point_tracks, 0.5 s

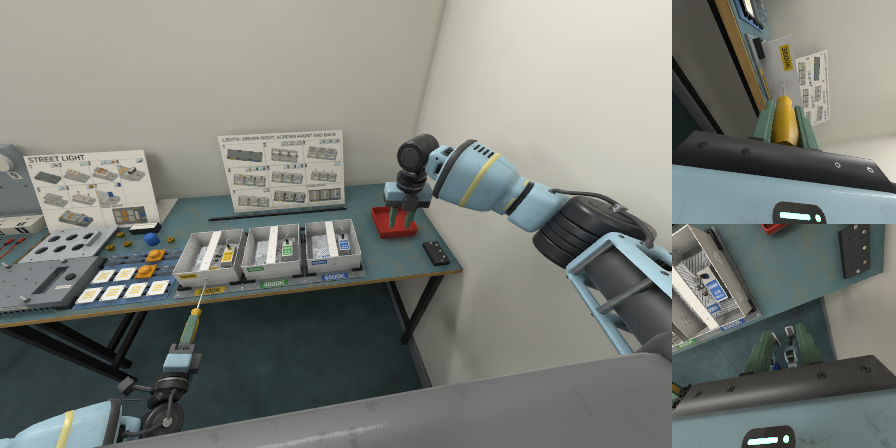R 181 -2 637, -1 75 66, 100 2 -1, 33. L -382 264 595, -14 -66 74, 44 -71 -55, 25. Base. Head -8 42. Camera 638, 0 -74 -67
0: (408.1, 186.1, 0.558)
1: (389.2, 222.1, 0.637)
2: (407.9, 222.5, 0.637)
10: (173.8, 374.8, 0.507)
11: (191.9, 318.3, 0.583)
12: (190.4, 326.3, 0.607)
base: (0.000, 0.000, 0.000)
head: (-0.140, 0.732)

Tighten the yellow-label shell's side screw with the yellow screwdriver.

0: (408.1, 185.9, 0.558)
1: (389.2, 221.8, 0.638)
2: (407.9, 222.3, 0.637)
10: (174.9, 372.1, 0.510)
11: (196.2, 319.9, 0.600)
12: (187.8, 320.6, 0.596)
head: (-0.141, 0.730)
